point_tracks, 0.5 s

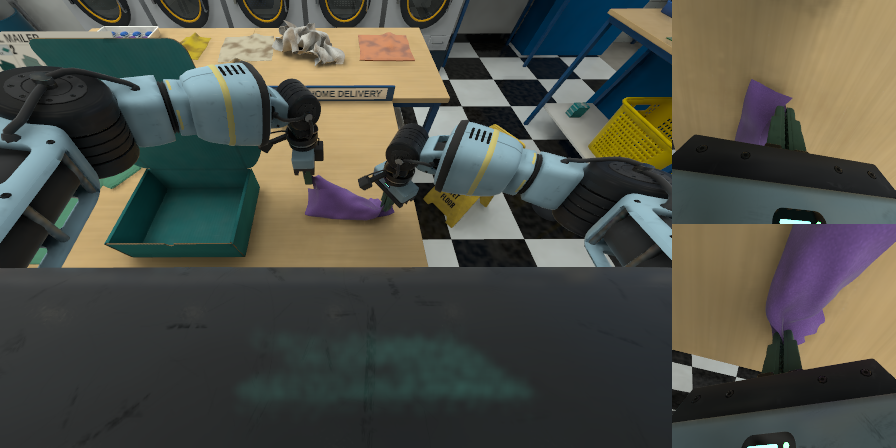R 142 -52 636, -1 49 87, -55 -73 41, 3. L -75 -123 611, -1 51 86, -3 -86 51, 2. Base. Head 0 60. Camera 560, 0 -50 -87
0: (395.4, 176.0, 0.532)
1: (387.6, 207.4, 0.631)
2: (382.5, 201.9, 0.640)
10: (302.2, 141.7, 0.507)
11: (307.6, 174.8, 0.616)
12: (307.4, 180.9, 0.605)
base: (0.000, 0.000, 0.000)
head: (-0.001, 1.049)

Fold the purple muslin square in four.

0: (395.4, 176.0, 0.532)
1: (387.6, 207.4, 0.631)
2: (382.5, 201.8, 0.641)
10: (305.2, 142.3, 0.555)
11: (310.0, 172.9, 0.664)
12: (309.5, 178.0, 0.654)
